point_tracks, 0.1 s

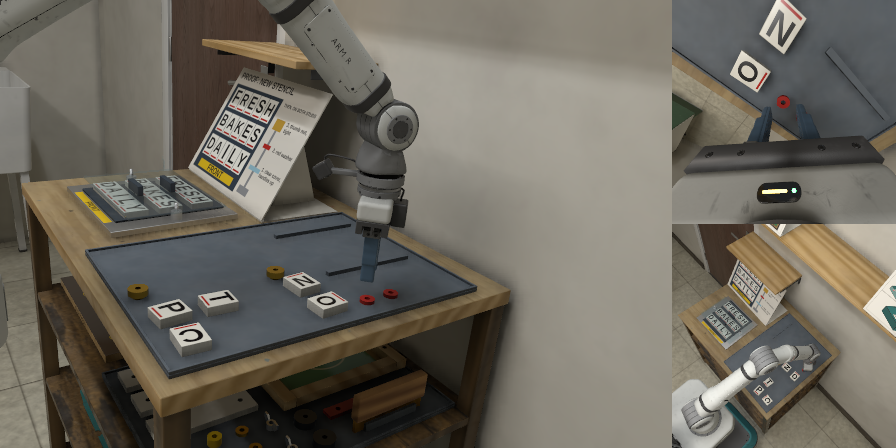R 51 67 903, -9 93 34, 16 -33 93, 35. Base. Camera 434, 9 -93 -35
0: (377.6, 192.6, 0.862)
1: (366.3, 274.0, 0.877)
2: (370.1, 259.9, 0.928)
base: (0.000, 0.000, 0.000)

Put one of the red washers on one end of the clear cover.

0: (378.3, 199.6, 0.864)
1: (367.4, 280.8, 0.880)
2: (371.2, 266.4, 0.930)
